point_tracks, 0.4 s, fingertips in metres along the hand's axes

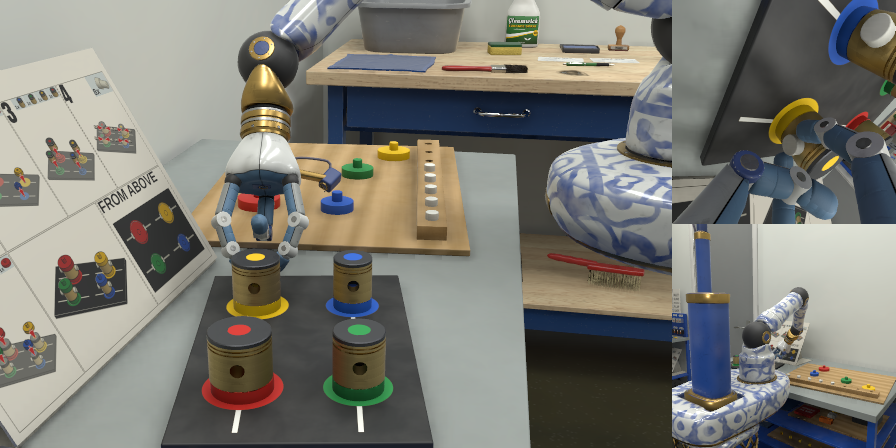R -86 43 920, -1 96 -29, -2 -29 -96, 31, tips 0 29 102, 18 10 147, -18 10 147. Base. Camera 399, 0 -94 -34
0: (263.3, 161.5, 0.955)
1: (261.8, 265.8, 0.945)
2: (257.0, 255.0, 0.896)
3 thumb: (0.000, 0.029, 0.102)
4 index: (0.018, 0.010, 0.147)
5 middle: (-0.018, 0.010, 0.147)
base: (0.000, 0.000, 0.000)

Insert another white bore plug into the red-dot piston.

0: (260.3, 102.8, 0.937)
1: (268.8, 208.5, 0.933)
2: (257.9, 197.0, 0.884)
4 index: (0.019, 0.010, 0.147)
